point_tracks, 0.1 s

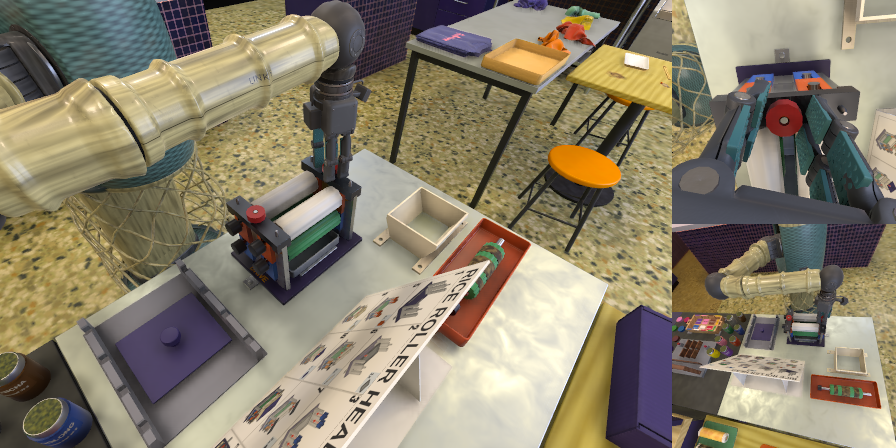R -10 -118 655, -4 68 73, 43 67 -60, 37. Base. Camera 1432, 5 -68 -73
0: (331.9, 106.0, 0.567)
1: (323.7, 155.0, 0.672)
2: (336.0, 171.4, 0.638)
base: (0.000, 0.000, 0.000)

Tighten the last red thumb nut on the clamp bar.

0: (331.8, 105.6, 0.566)
1: (323.2, 154.8, 0.671)
2: (336.6, 170.9, 0.638)
